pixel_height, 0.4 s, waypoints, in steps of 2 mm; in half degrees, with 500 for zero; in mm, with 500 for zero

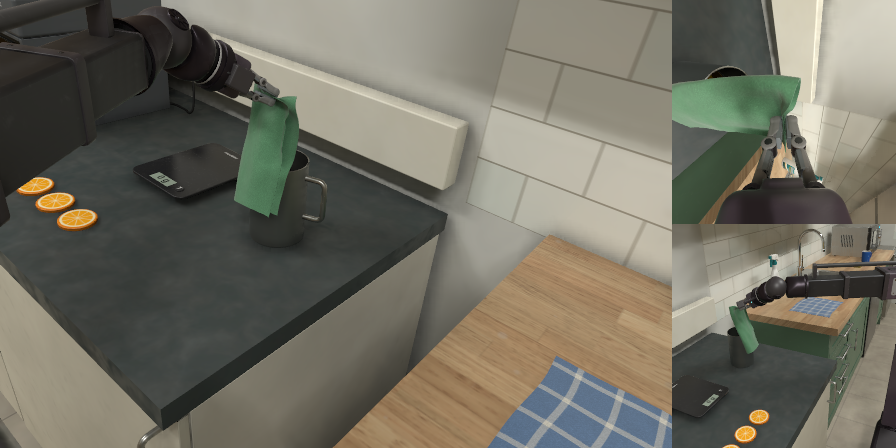R -78 274 795, 64 51 58, 37 -86 35, 3. Camera 1398, 5 53 85, 100 -9 0

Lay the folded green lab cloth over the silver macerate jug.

R300117537475500528503
